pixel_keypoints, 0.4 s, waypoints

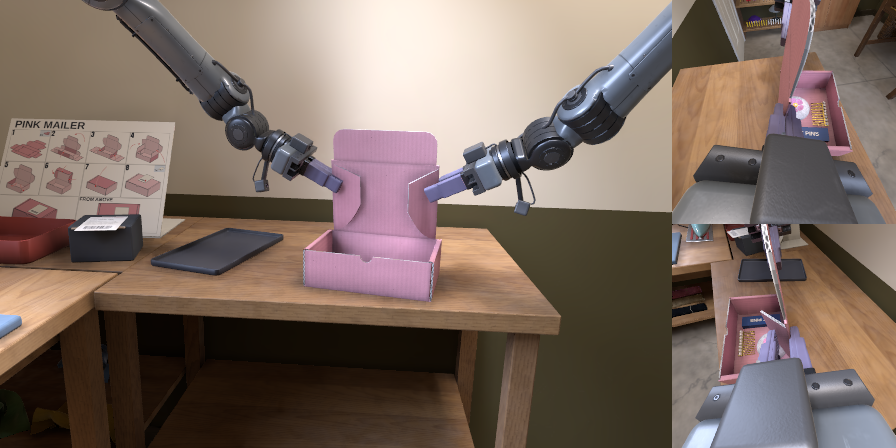R 182 -62 946, -81 34 47, 32 -40 86, 19. L 0 -81 1003, 85 52 -9, -33 39 -86, 5. Base. Camera 1130, 2 -97 -24

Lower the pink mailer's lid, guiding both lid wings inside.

R655428460592466486594455466 L439407465493453482496444474 B500500500
